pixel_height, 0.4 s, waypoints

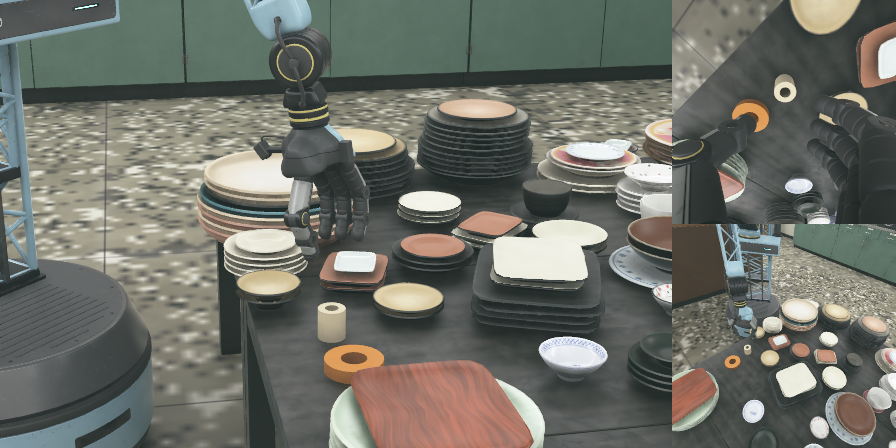R -13 607 1611, 13 99 -4, 51 -4 86, 65, tips 0 -46 176, 30 43 178, 0 42 178, -30 42 178. Camera 779, 0 34 94, 100 0 0

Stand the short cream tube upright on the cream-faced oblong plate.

R323309047500508500501t500499500i500500500m500500500r500500500
